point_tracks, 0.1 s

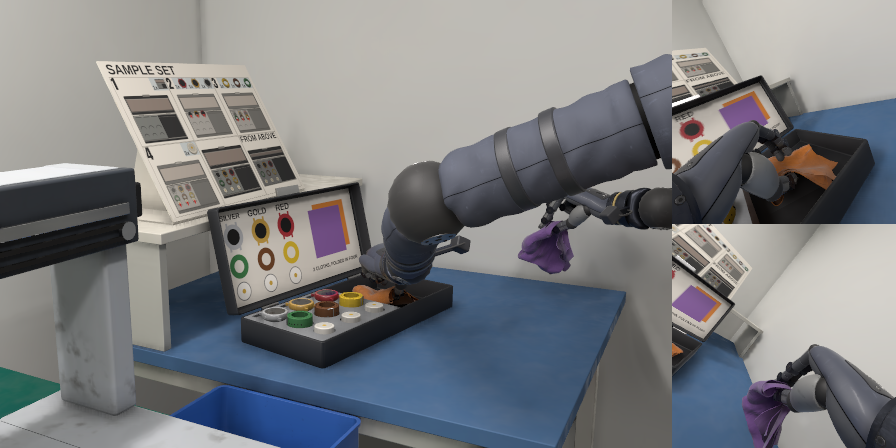R 413 4 1364, -43 58 69, -42 -81 41, 0, tips 15 38 126, 23 52 126, 6 51 127, -10 43 56, -22 42 51. L 105 116 1317, 6 68 73, 34 67 -66, 25, tips 15 -27 125, 24 -67 125, 7 -67 125, -10 -40 66, -21 -39 59. Base. Camera 432, 0 -98 -20
0: (590.5, 187.2, 1.281)
1: (551.2, 229.5, 1.360)
2: (545.6, 221.2, 1.368)
3: (0.015, 0.038, 0.126)
4: (0.023, 0.052, 0.126)
5: (0.006, 0.051, 0.127)
6: (-0.010, 0.043, 0.056)
7: (-0.022, 0.042, 0.051)
10: (391.0, 242.5, 1.230)
11: (395.9, 293.7, 1.303)
12: (386.5, 276.3, 1.332)
13: (0.015, -0.027, 0.125)
14: (0.024, -0.067, 0.125)
15: (0.007, -0.067, 0.125)
16: (-0.010, -0.040, 0.066)
17: (-0.021, -0.039, 0.059)
base: (0.000, 0.000, 0.000)

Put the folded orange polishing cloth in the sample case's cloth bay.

3: (0.017, 0.061, 0.118)
4: (0.021, 0.042, 0.122)
5: (0.005, 0.039, 0.121)
6: (-0.011, 0.043, 0.056)
7: (-0.021, 0.041, 0.051)
10: (391.9, 242.4, 1.223)
11: (397.6, 295.3, 1.293)
12: (386.5, 275.0, 1.327)
13: (0.015, -0.023, 0.125)
14: (0.024, -0.070, 0.125)
15: (0.007, -0.071, 0.125)
